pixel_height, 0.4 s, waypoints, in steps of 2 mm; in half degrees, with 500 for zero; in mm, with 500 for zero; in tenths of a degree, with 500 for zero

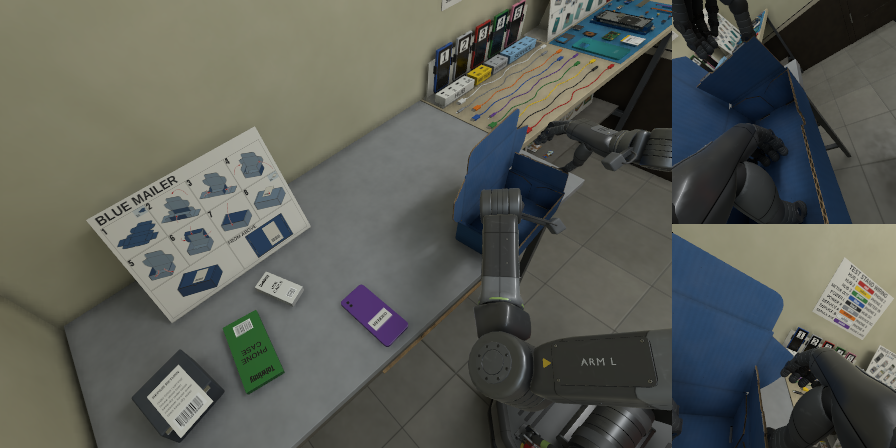R 418 627 672, -35 87 34, -31 -46 83, 68, tips 15 6 124, 21 89 126, 4 89 125, -12 90 122, -28 91 109. L 306 757 558, 0 100 1, -53 1 -85, 61, tips 16 -9 125, 21 -84 125, 4 -85 125, -12 -84 122, -27 -87 109. Base. Camera 1575, -11 76 64, 99 14 0

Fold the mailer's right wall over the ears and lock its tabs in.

R544163466483525503502t502498500i500500500r500500500l500500500 L503235404499501500495t499495500i500504500m500501500r500500500 B500500500
